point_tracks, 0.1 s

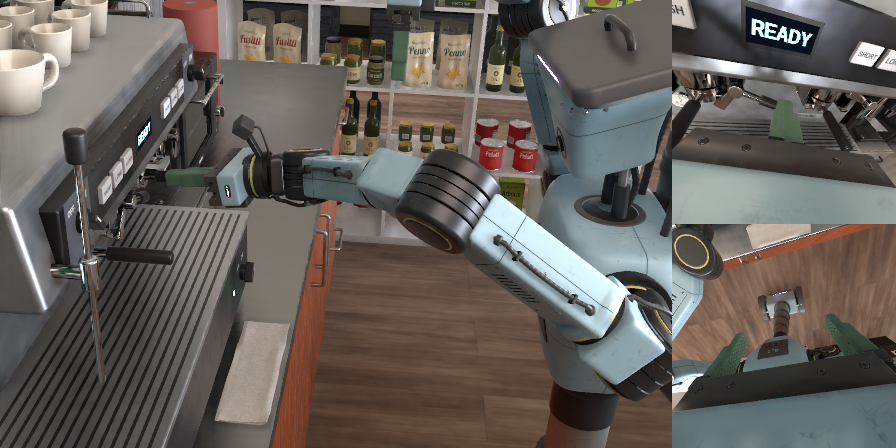R 94 -244 1278, -4 88 46, 8 -46 88, 110. L -240 -69 1287, -96 1 28, 25 -44 86, 0. Camera 1909, 4 -88 -47
0: (404.5, -23.5, 1.223)
1: (397.7, 72.0, 1.221)
2: (398.6, 46.5, 1.336)
10: (249.2, 174.6, 1.254)
11: (177.3, 174.2, 1.296)
12: (171.8, 179.4, 1.279)

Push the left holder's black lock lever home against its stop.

0: (404.5, -23.6, 1.223)
1: (397.6, 72.0, 1.221)
2: (398.6, 46.4, 1.336)
10: (230.2, 175.7, 1.264)
11: (159.5, 175.3, 1.307)
12: (153.7, 180.6, 1.289)
